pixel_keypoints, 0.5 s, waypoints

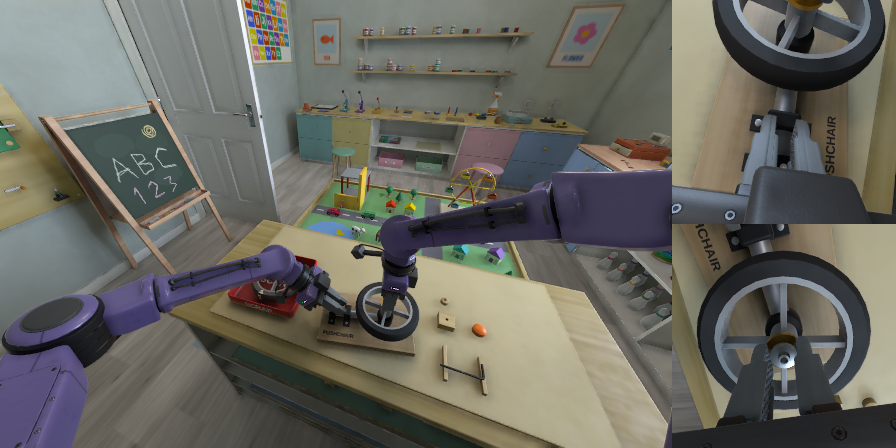R 130 188 554, 0 80 60, 23 -58 78, 22. L 11 220 600, 72 61 32, -15 59 -79, 15. Base. Camera 602, 0 -80 -60

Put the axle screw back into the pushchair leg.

R559562504551627493552598514 L470588510502631515504618504 B500500500
